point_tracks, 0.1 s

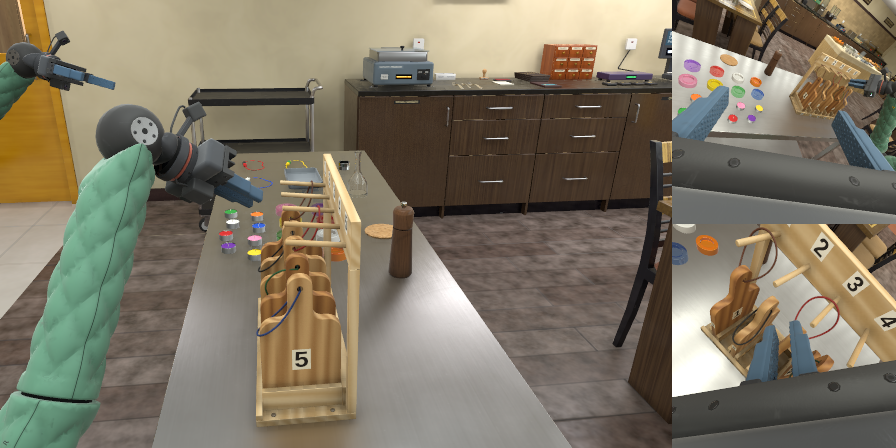R -138 -44 857, 68 36 64, 74 -33 -59, 14. L -603 -359 1331, 94 30 -18, -21 8 -97, 110. Camera 583, 1 -93 -38
0: (185.6, 164.0, 0.780)
1: (242.9, 199.6, 0.867)
2: (256.3, 192.1, 0.847)
10: (53.7, 67.8, 1.353)
11: (76.1, 74.6, 1.268)
12: (110.2, 84.3, 1.395)

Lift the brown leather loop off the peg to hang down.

0: (207.1, 150.2, 0.817)
1: (260.0, 185.2, 0.905)
2: (273.2, 177.6, 0.885)
10: (53.8, 67.9, 1.354)
11: (76.2, 74.6, 1.268)
12: (110.4, 84.2, 1.395)
